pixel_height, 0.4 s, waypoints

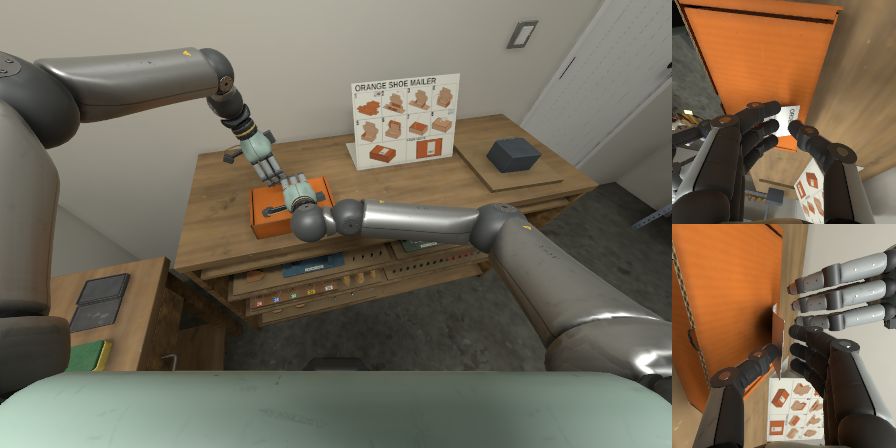R -115 457 470, -27 44 86, -25 -89 38, 12, tips 0 -16 145, 23 14 146, 0 14 146, -23 14 147. L -179 462 529, 33 94 -5, -25 14 96, 9, tips 0 14 145, 23 -13 147, 0 -13 146, -23 -13 146. Base. Head 0 53. Camera 595, 0 80 60, 100 0 0

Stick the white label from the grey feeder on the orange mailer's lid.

R296194119483500496501t500500500i500500500m500501500r500499499 L276176132500500500501t500500500i500501499m500500499r500500499 B500500500
